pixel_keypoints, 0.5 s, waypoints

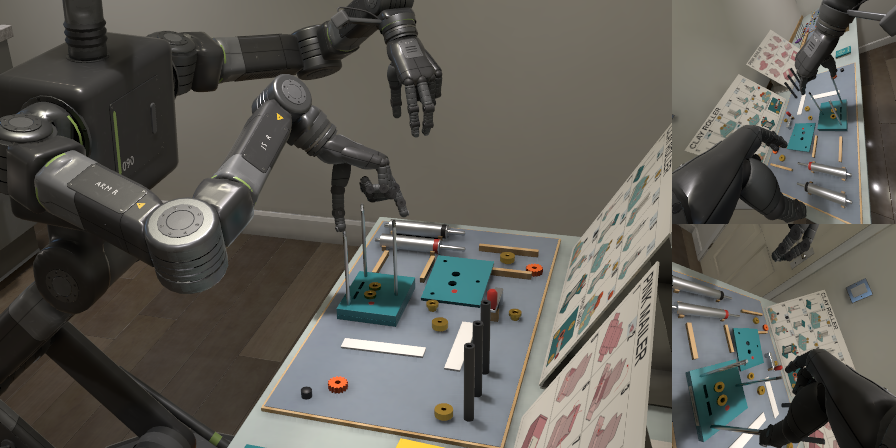R 56 -13 1452, 20 97 11, 96 -22 18, 60, tips 16 -4 124, 15 98 126, 7 44 75, -10 40 66, -22 39 59. L 126 -183 1641, 5 89 44, -36 -40 84, 82, tips 15 1 125, 24 -95 127, 6 -98 125, -10 -40 66, -21 -39 60. Base. Camera 821, -6 -89 -45

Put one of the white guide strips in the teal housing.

R573418455555537477602532463t498499500i501477482m500500500r500500500l500500500 L570243500564335490578351510t500479500i500518498m500523500r500500500l500500500 B500500500
